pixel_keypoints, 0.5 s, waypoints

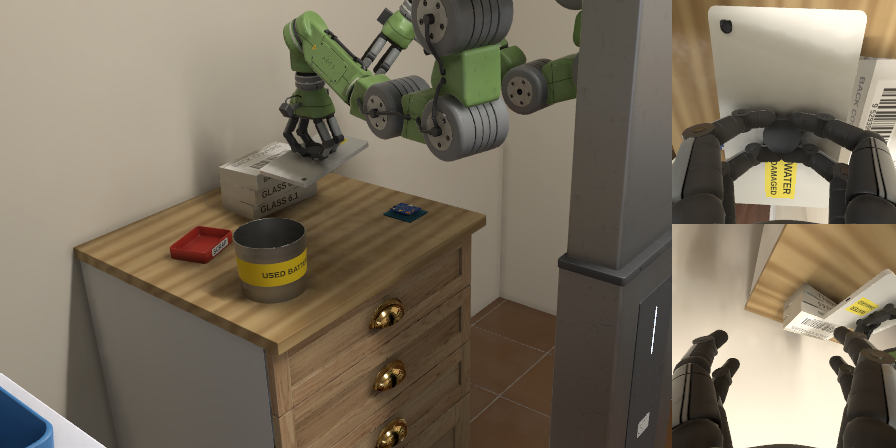R 71 -337 1845, -57 69 45, -15 45 -88, 113, tips 18 -67 147, 18 61 149, -18 61 149, -18 -61 149. L -44 -139 1734, 5 91 42, -78 -23 58, 12, tips 18 13 128, 18 -16 130, -18 -8 126, -18 4 125. Base. Camera 1628, -6 -91 -41

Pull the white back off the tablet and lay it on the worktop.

R548277532511327523513349513t500487496i500519494m500519494r500482495 L450294460453379461460382465t500477482i500535465m500525482r500477483 B500500500
